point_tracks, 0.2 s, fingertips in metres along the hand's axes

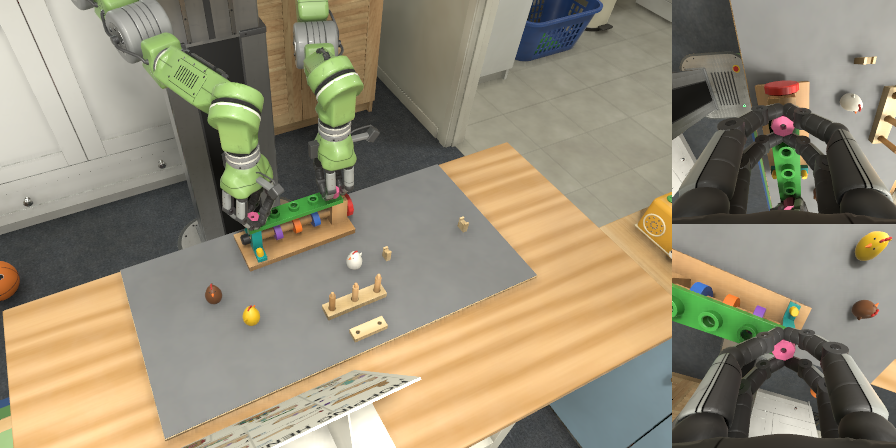R -162 -14 1018, -2 66 75, -65 56 -51, 0, tips 19 -6 147, 18 6 146, -18 6 146, -18 -6 146. L -6 -70 1072, -2 66 75, 35 71 -62, 0, tips 19 5 146, 18 -7 146, -18 -7 146, -18 5 147. Base. Camera 869, 2 -66 -75
0: (244.4, 170.2, 0.928)
1: (255.1, 213.0, 1.023)
2: (247.6, 218.7, 1.013)
3 thumb: (0.019, -0.006, 0.147)
4 index: (0.018, 0.006, 0.146)
5 middle: (-0.018, 0.006, 0.146)
6 ring: (-0.018, -0.006, 0.146)
10: (333.1, 143.4, 0.982)
11: (333.8, 192.2, 1.066)
12: (330.4, 185.7, 1.078)
13 thumb: (0.019, 0.005, 0.146)
14 index: (0.018, -0.007, 0.146)
15 middle: (-0.018, -0.007, 0.146)
16 ring: (-0.018, 0.005, 0.147)
base: (0.000, 0.000, 0.000)

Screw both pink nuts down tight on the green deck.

0: (244.4, 170.1, 0.928)
1: (255.1, 212.9, 1.023)
2: (247.6, 218.6, 1.013)
3 thumb: (0.019, -0.003, 0.145)
4 index: (0.018, 0.002, 0.144)
5 middle: (-0.018, 0.002, 0.144)
6 ring: (-0.018, -0.003, 0.144)
10: (333.1, 143.2, 0.982)
11: (333.7, 192.1, 1.066)
12: (330.3, 185.6, 1.078)
13 thumb: (0.019, 0.004, 0.145)
14 index: (0.018, -0.002, 0.144)
15 middle: (-0.018, -0.002, 0.144)
16 ring: (-0.018, 0.000, 0.144)
